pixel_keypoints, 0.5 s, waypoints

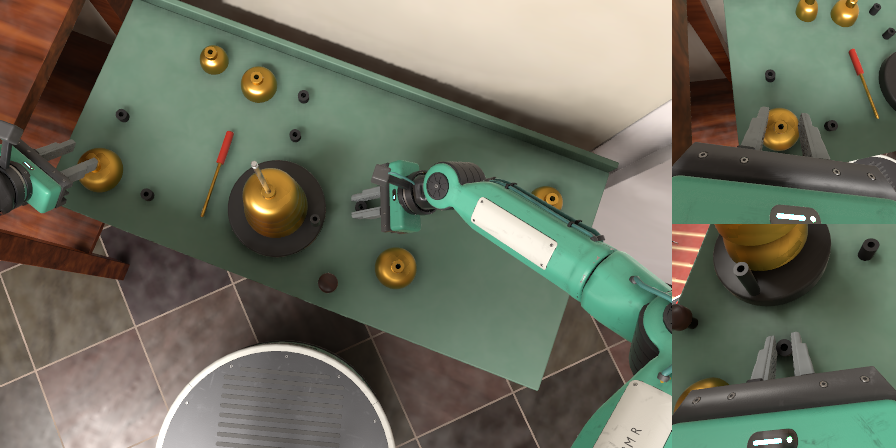R 42 -31 1080, -64 12 75, -1 -99 15, 19. L -417 -109 1011, 40 -39 83, 78 62 -8, 38. Base. Camera 1081, 1 -14 -99

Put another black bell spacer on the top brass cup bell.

R575448458522475463522457461 L183434500 B500500500
